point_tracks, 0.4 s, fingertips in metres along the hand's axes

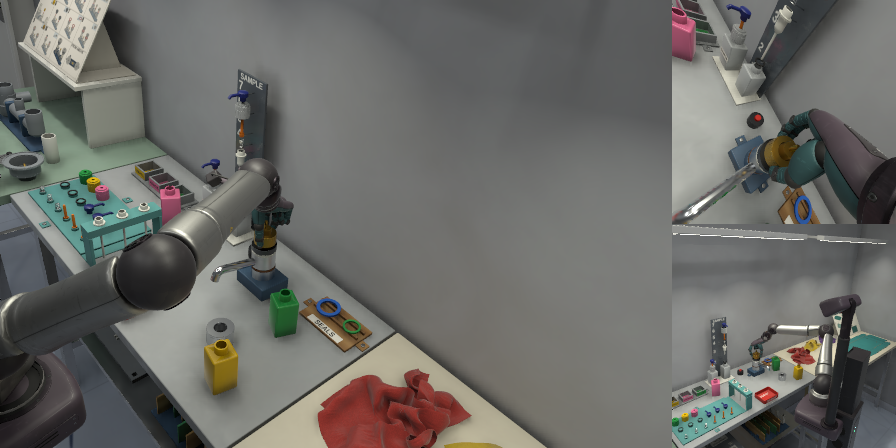R -162 25 1209, -12 83 54, 22 -51 83, 43, tips 15 16 125, 24 74 126, 6 76 125, -10 42 57, -22 41 51. Base. Camera 857, 13 -82 -55
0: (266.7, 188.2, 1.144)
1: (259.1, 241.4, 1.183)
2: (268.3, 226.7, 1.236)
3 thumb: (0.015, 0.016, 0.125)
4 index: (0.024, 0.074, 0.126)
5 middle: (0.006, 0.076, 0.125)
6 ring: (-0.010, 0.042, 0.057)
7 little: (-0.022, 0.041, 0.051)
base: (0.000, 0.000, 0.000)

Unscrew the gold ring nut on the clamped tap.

0: (267.4, 188.6, 1.143)
1: (271.1, 239.2, 1.196)
2: (257.8, 229.0, 1.222)
3 thumb: (0.015, 0.031, 0.122)
4 index: (0.023, 0.067, 0.124)
5 middle: (0.007, 0.068, 0.124)
6 ring: (-0.010, 0.043, 0.056)
7 little: (-0.022, 0.041, 0.052)
